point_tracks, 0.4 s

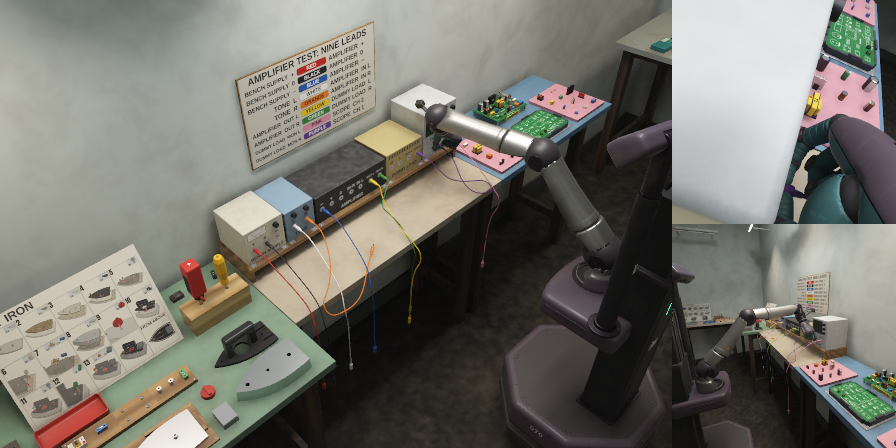R 367 -265 2133, -17 63 76, 80 -36 48, 0, tips 17 36 106, 21 55 108, 7 45 62, -10 43 56, -22 42 51. Base. Camera 2113, -6 -76 -65
0: (449.6, 122.5, 2.041)
1: (436.8, 149.0, 2.128)
2: (440.9, 147.3, 2.137)
3: (0.017, 0.036, 0.106)
4: (0.021, 0.055, 0.108)
5: (0.007, 0.045, 0.062)
6: (-0.010, 0.043, 0.056)
7: (-0.022, 0.042, 0.051)
base: (0.000, 0.000, 0.000)

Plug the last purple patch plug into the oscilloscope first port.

0: (446.1, 121.6, 2.046)
1: (433.5, 148.1, 2.132)
2: (437.6, 146.3, 2.142)
3: (0.022, 0.055, 0.094)
4: (0.023, 0.036, 0.094)
5: (0.007, 0.044, 0.063)
6: (-0.010, 0.043, 0.057)
7: (-0.021, 0.041, 0.051)
